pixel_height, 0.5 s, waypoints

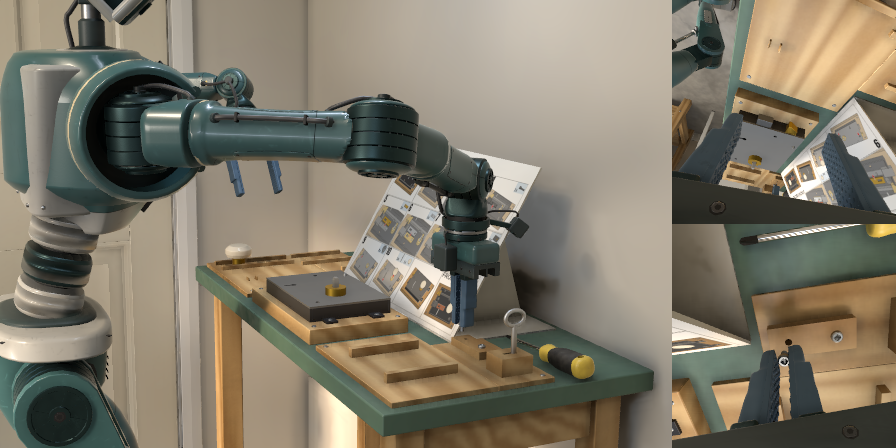R 191 432 1460, 0 100 1, 47 1 -88, 10. L -144 308 1889, 24 88 -41, 86 1 51, 69. Base. Camera 477, 0 20 98, 100 0 0

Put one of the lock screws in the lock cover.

R388288075500432499491 L257187169 B500499500
